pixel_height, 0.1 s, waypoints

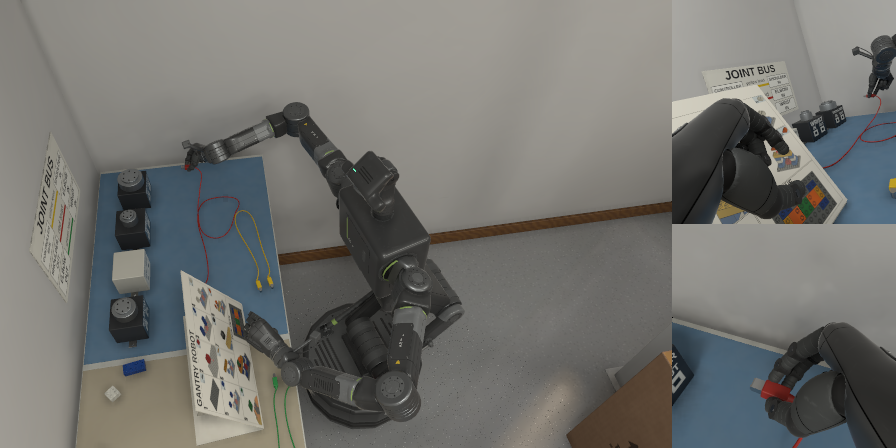R -493 1534 1432, -53 84 -10, -19 0 98, 11, tips 16 31 124, 24 58 126, 7 57 125, -10 43 56, -22 41 51. L -186 1499 782, -36 62 70, 64 71 -29, 18, tips 15 -24 124, 15 -70 125, 6 -43 74, -10 -40 66, -21 -39 60. Base. Camera 1652, 3 79 61, 100 -3 0

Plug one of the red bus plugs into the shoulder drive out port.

R189165118499499499489t502513496i499493498m499495498r500500500l500500500 L256319153500500500501t500500500i500501500m500500500r500500500l500500500 B499500500
